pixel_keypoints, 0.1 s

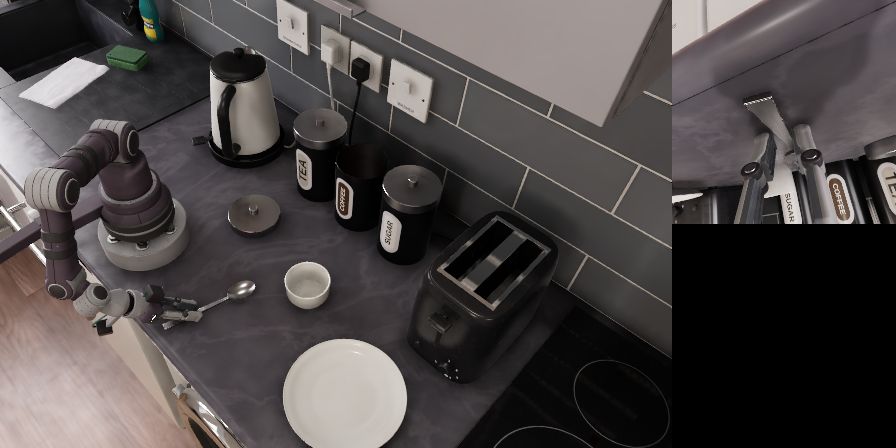R -262 155 996, 59 21 78, -52 -65 56, 15. Camera 1780, 2 -66 -75

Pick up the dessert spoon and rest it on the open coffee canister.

R297618501357634505353621497
